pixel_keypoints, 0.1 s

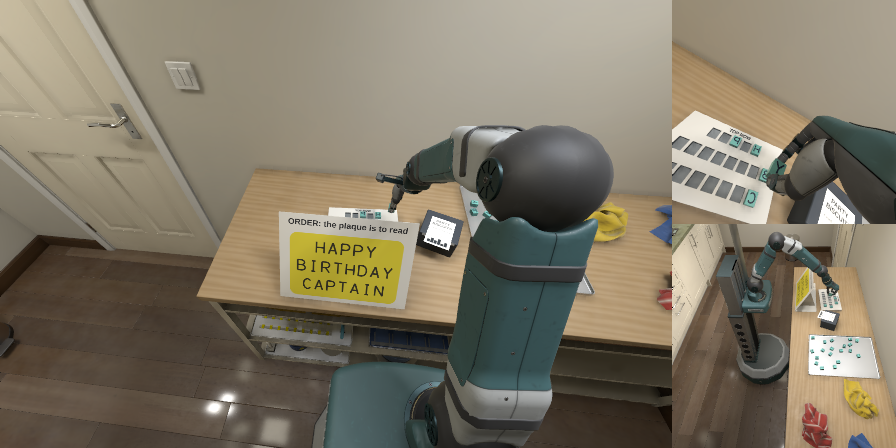R 174 -58 825, -19 69 70, 28 -64 71, 10, tips 15 29 124, 15 63 125, 7 44 63. Base. Camera 747, 0 -64 -77

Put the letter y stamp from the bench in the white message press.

R544419566533469559533463551t501509497i502491498m500500500
